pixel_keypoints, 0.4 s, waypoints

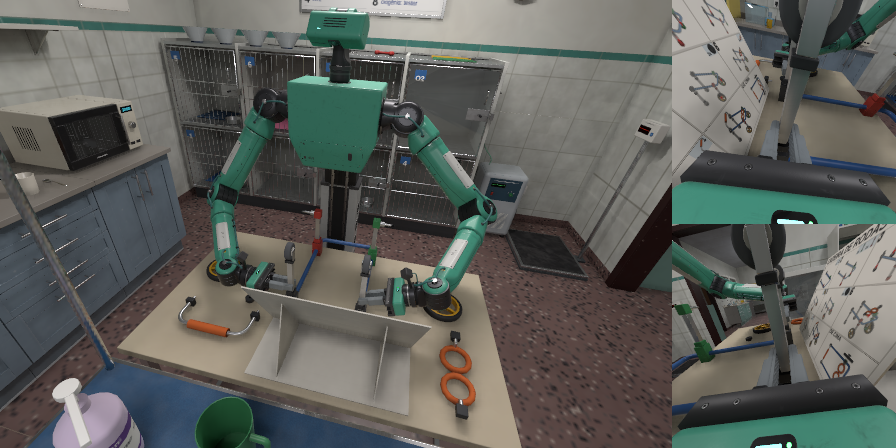R -139 186 951, 97 16 -17, -22 50 -83, 15. L 81 219 912, -94 14 32, 22 -50 84, 15. Base. Camera 761, 5 -85 -52

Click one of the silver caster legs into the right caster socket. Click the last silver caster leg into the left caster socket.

R418581504455588498453594512 L567608505526608498525615512 B500500500
